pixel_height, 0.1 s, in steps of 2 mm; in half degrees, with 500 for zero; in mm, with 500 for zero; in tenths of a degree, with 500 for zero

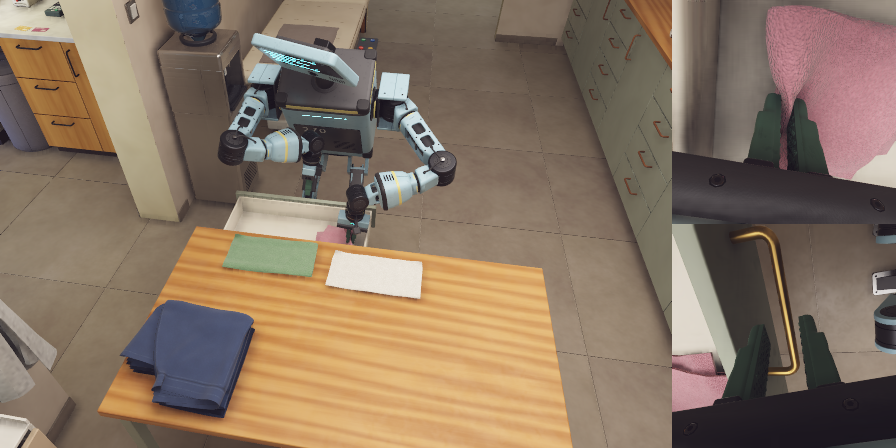R -113 1263 1507, -11 97 -20, 11 21 97, 25. L 51 1312 1281, -9 100 1, -98 -9 17, 7. Base. Camera 2033, 0 69 72, 100 0 0

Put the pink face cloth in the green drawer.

R307187392515497499503 L350239360500500499498 B500500500
